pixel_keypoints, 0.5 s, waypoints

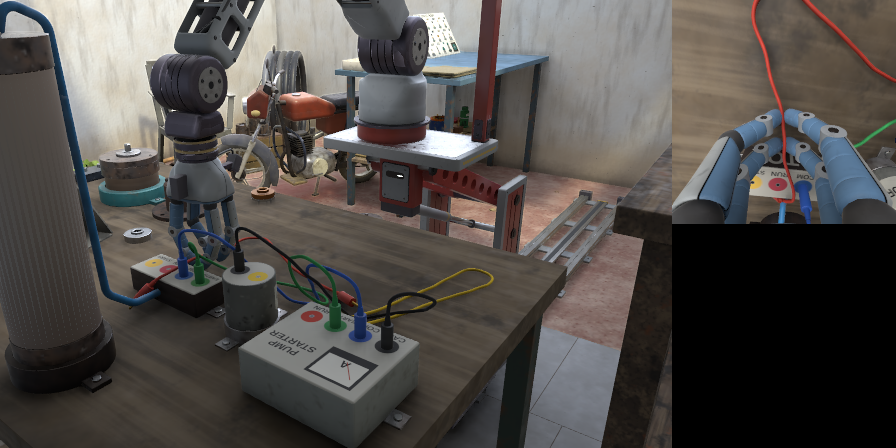R -192 45 861, 2 93 37, 89 16 -43, 0, tips 19 -8 148, 18 7 149, -18 4 148, -18 -9 147. Camera 395, -1 -93 -38

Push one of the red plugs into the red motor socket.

R359359471t500516491i500477487m500477487r500523489
